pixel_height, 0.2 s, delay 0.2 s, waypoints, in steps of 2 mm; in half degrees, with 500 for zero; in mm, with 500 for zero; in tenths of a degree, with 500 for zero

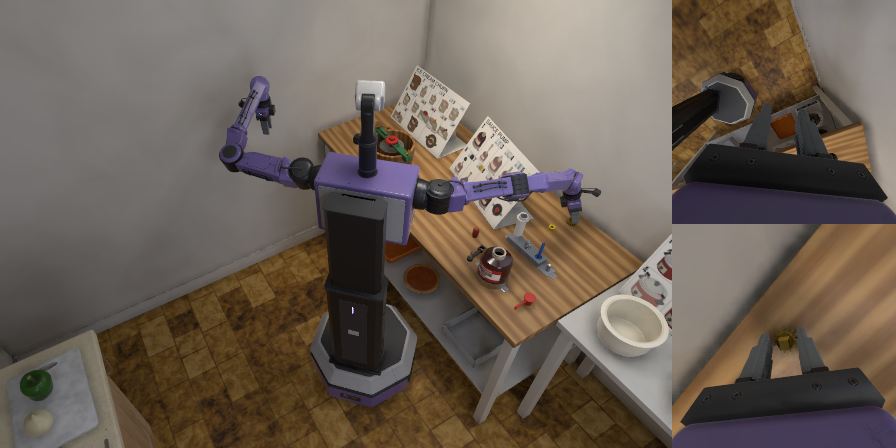R 936 1494 1417, 34 94 -5, -14 -1 -99, 36. L -353 1241 1758, 0 100 0, 12 0 99, 35. Base. Camera 2335, -3 73 69, 100 4 0

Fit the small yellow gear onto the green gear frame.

R573215420500500500464 L266128547 B500500500
